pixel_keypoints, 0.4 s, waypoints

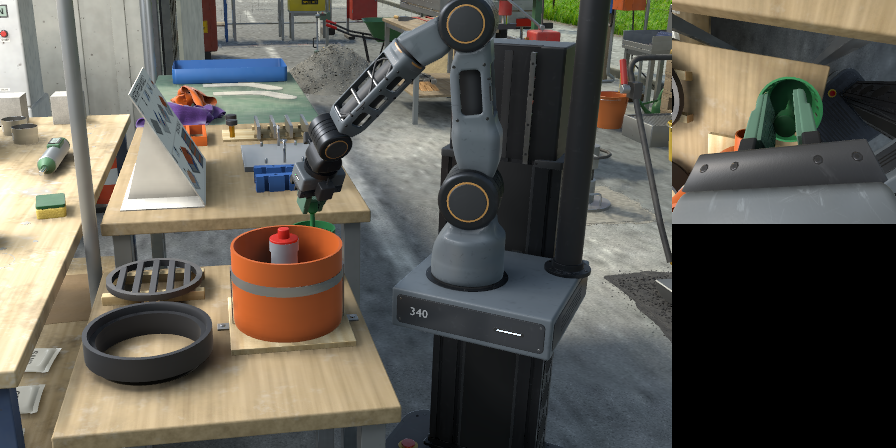R -55 -45 1654, -23 66 72, 89 -16 43, 23. Base. Camera 668, 0 -94 -33

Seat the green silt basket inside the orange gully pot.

R490309460463381456475378458 B500500500
